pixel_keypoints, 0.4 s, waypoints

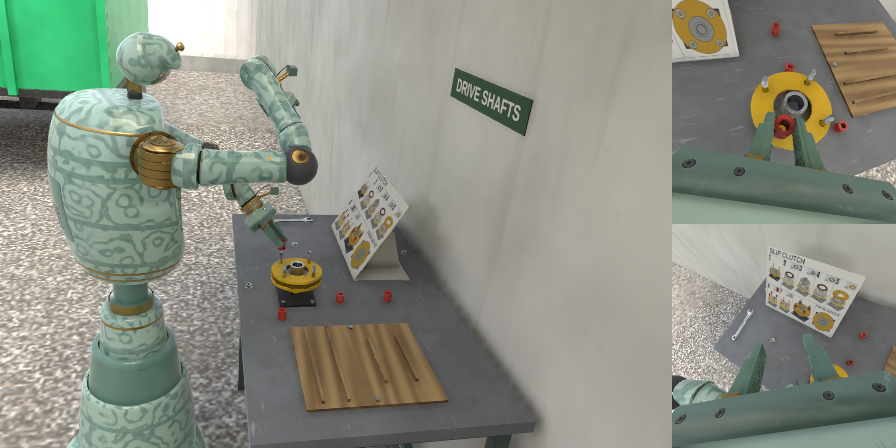R -127 -292 1592, 35 46 81, 79 31 -52, 46. L -164 52 1656, 62 77 16, -24 37 -90, 23. Base. Camera 890, 10 -91 -40

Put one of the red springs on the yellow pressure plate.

R437307500 L419487505443536507447530502
